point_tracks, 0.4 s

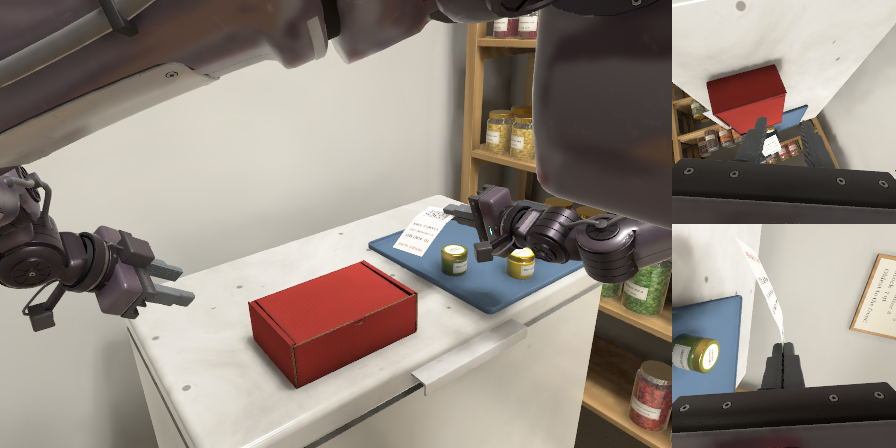R 210 -21 905, -55 -18 82, -35 -84 -42, 0. L -220 85 696, 51 29 81, -52 -65 56, 38. Base. Camera 1363, -6 -92 -40
0: (506.2, 223.2, 0.807)
1: (452.8, 215.9, 0.910)
2: (449.9, 206.3, 0.901)
10: (99.3, 265.8, 0.599)
11: (169.6, 270.0, 0.712)
12: (183.9, 299.9, 0.680)
base: (0.000, 0.000, 0.000)

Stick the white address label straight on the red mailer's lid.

0: (461.7, 244.9, 0.752)
1: (411.6, 232.5, 0.855)
2: (407.8, 223.1, 0.846)
10: (98.9, 266.1, 0.599)
11: (169.3, 270.1, 0.712)
12: (183.6, 300.1, 0.680)
